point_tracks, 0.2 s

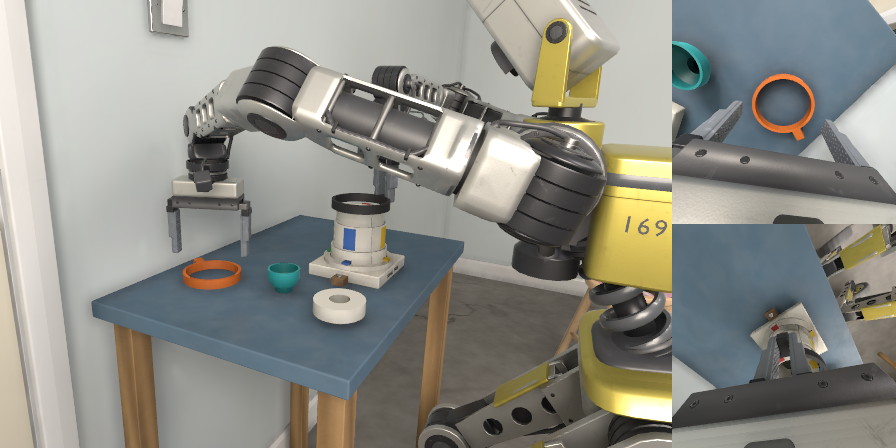R 94 -55 944, -3 96 27, 70 21 -69, 15. L -219 40 853, -3 96 27, -100 -5 6, 110. Base. Camera 333, 4 -96 -27
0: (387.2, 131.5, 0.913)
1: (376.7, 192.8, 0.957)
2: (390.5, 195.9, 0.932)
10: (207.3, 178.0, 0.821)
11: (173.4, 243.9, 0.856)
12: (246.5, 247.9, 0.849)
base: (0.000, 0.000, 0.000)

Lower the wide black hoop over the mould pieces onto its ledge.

0: (386.9, 139.6, 0.916)
1: (379.2, 201.1, 0.954)
2: (387.1, 203.0, 0.941)
